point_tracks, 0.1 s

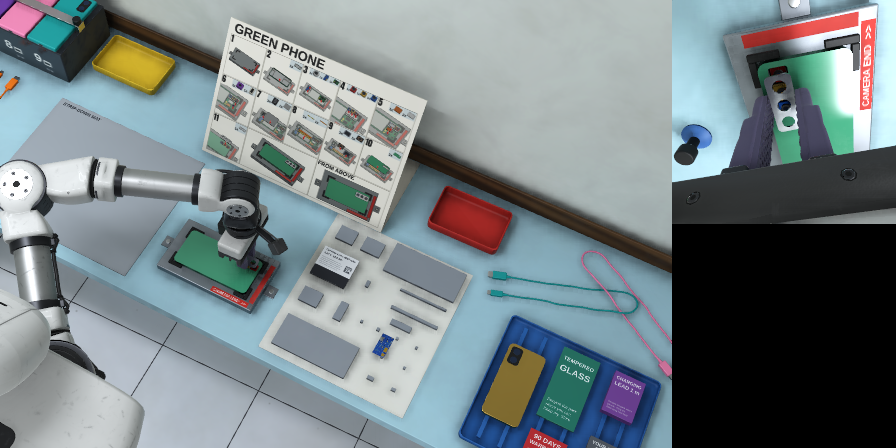R -173 63 1783, -4 51 86, -42 77 -48, 19. Base. Camera 1627, 4 -50 -86
0: (241.8, 223.8, 1.680)
1: (249.6, 247.8, 1.792)
2: (240.0, 264.1, 1.773)
base: (0.000, 0.000, 0.000)

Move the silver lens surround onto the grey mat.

0: (227.0, 217.1, 1.678)
1: (234.9, 242.9, 1.789)
2: (226.6, 256.7, 1.773)
